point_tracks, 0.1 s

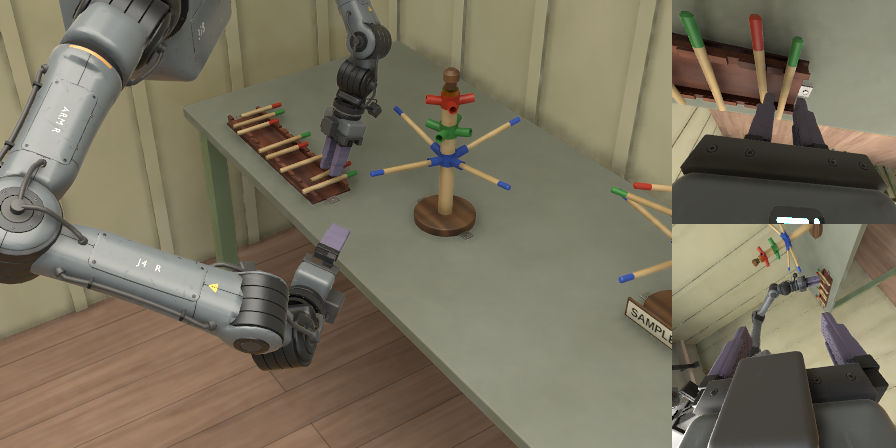R -13 55 1315, 25 -43 87, -32 81 49, 94. L -10 -125 2013, -26 87 42, 53 49 -69, 27. Base. Camera 1156, -3 -80 -59
0: (302.1, 303.7, 1.211)
1: (338.8, 229.2, 1.287)
2: (313.6, 292.2, 1.343)
10: (345.1, 115.3, 1.962)
11: (336.3, 170.6, 1.996)
12: (325.0, 161.0, 2.029)
base: (0.000, 0.000, 0.000)

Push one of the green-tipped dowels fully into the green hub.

10: (343.1, 121.7, 1.968)
11: (334.3, 176.7, 2.002)
12: (323.1, 167.0, 2.035)
